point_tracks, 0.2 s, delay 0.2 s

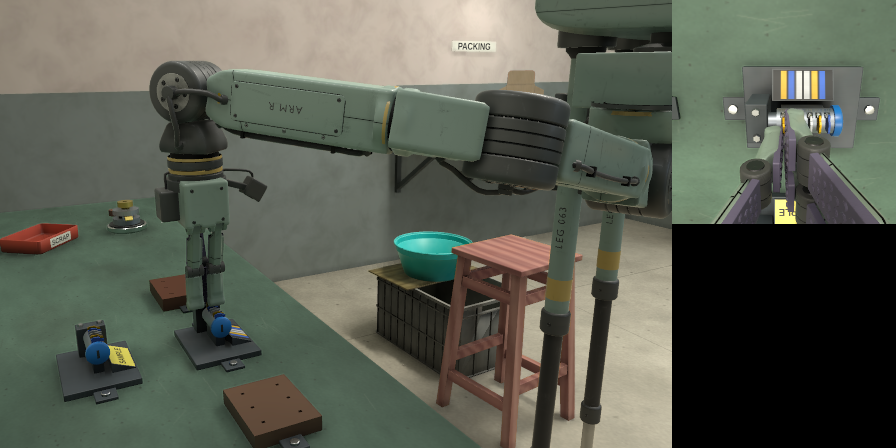R -164 86 747, 0 97 26, 47 22 -85, 0. Camera 1158, 0 -97 -25
0: (196.7, 197.8, 0.716)
1: (200.6, 289.4, 0.755)
2: (205.3, 294.7, 0.738)

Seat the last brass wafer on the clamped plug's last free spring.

0: (196.4, 195.3, 0.715)
1: (198.6, 285.2, 0.761)
2: (206.7, 294.4, 0.731)
